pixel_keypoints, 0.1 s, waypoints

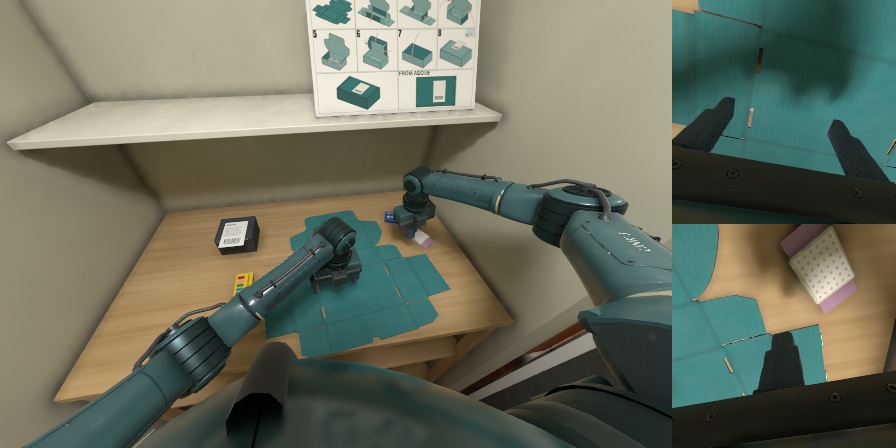R 242 34 726, 14 70 70, 95 -28 10, 0. L -4 163 609, -3 67 74, 97 -17 20, 100. Base. Head -14 43. Camera 607, 0 -73 -68

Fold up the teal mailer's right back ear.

R574482531568524527573521528 L498551499518581500476595501 E501500
